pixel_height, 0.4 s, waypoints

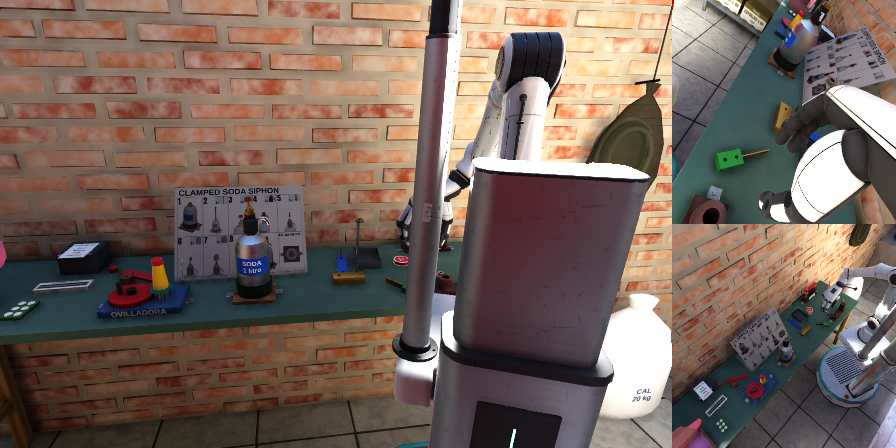R 269 433 1076, -5 100 0, -100 -5 1, 69, tips 22 21 177, 34 111 178, 9 112 178, -14 57 94, -31 56 85. Base. Camera 586, 0 33 94, 100 -1 0

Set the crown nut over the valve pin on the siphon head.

R441260072501500498499t500500500i500500500m500500500r500500500l500500500 B500500500
